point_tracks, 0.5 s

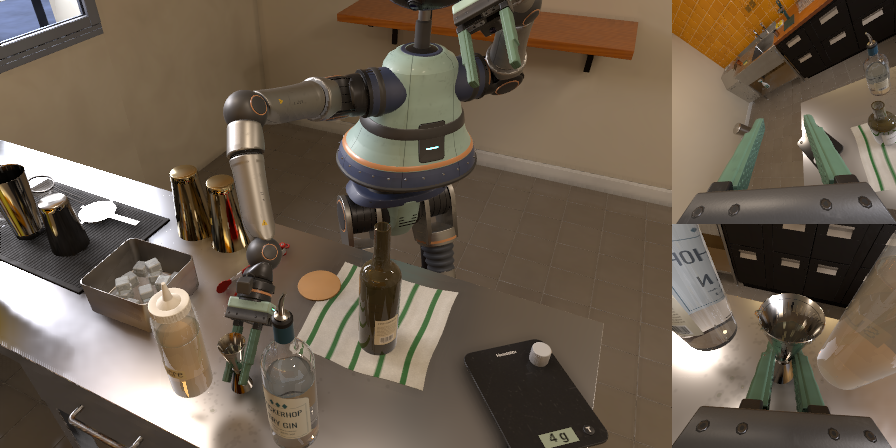R -178 272 932, -18 94 -29, -97 -12 22, 19. L 229 -226 762, 2 91 -41, -77 28 57, 52. Camera 821, -2 -79 -61
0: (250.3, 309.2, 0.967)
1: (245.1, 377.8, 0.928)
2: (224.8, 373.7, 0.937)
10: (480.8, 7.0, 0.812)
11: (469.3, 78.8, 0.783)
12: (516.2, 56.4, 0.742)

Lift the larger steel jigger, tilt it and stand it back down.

0: (249.8, 306.1, 0.962)
1: (239.5, 373.9, 0.925)
2: (229.0, 371.8, 0.930)
10: (480.8, 7.0, 0.812)
11: (469.3, 78.8, 0.783)
12: (516.2, 56.5, 0.741)
